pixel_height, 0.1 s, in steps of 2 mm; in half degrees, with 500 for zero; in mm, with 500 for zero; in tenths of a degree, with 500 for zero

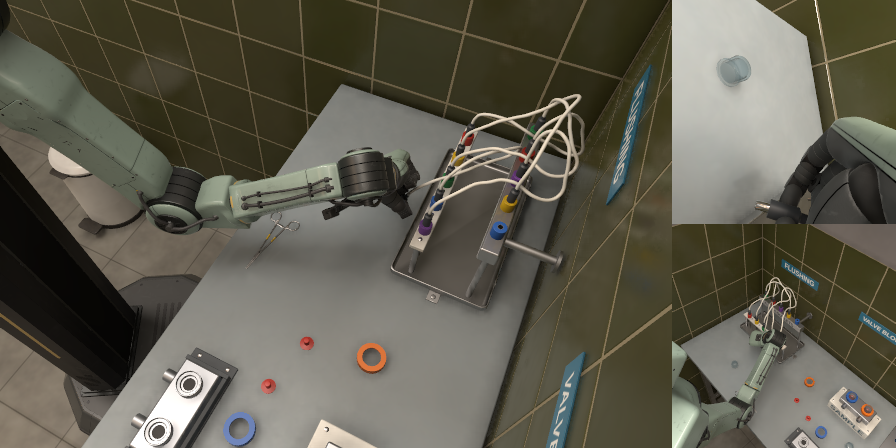R 143 831 600, 53 85 -7, -4 11 99, 0, tips 21 41 127, 25 67 130, 8 54 76, -14 52 68. Base. Camera 1770, 0 83 55, 100 0 0

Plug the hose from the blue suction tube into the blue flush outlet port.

R406192490502502494499t505527484i506474481m500499501r500500500 B500500500
